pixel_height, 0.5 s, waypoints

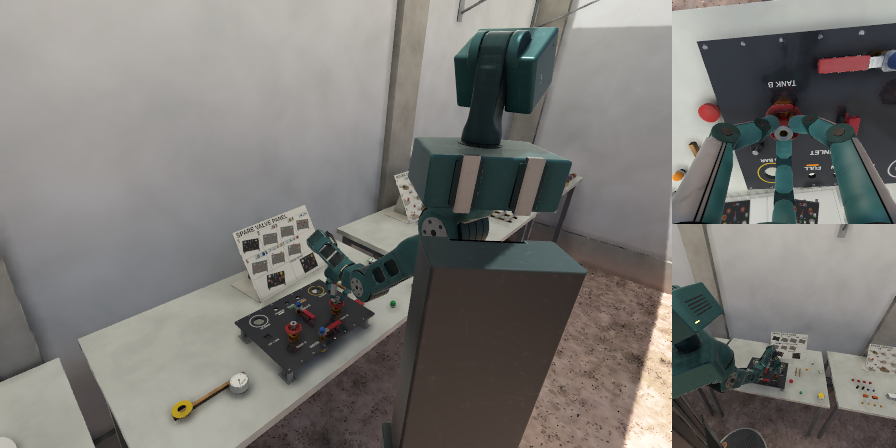R 35 772 1052, 0 100 0, -98 0 -19, 15, tips 0 -15 153, 13 8 152, -15 8 153. Base. Camera 899, 2 42 91, 100 -4 0

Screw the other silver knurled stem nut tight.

R336297127499417500510t500494499i505503499m495503499 B500500500
